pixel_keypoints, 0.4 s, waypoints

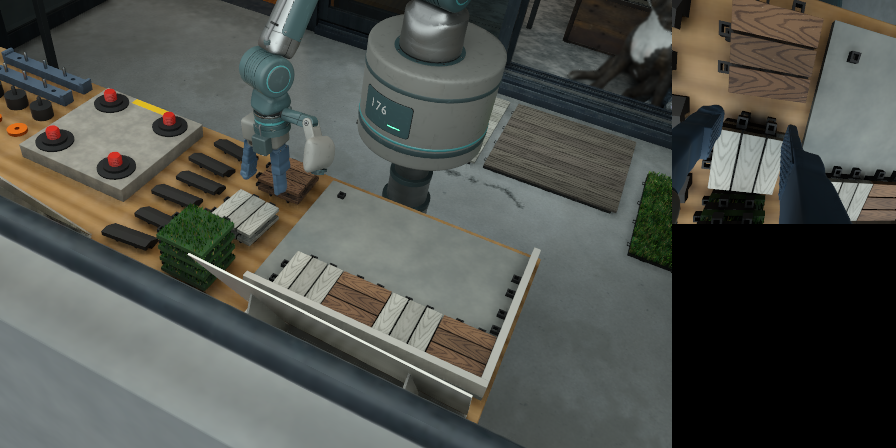R -116 -77 1293, 3 77 64, 84 33 -43, 66. Base. Camera 919, 8 -72 -68

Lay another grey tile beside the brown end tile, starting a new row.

R435394526
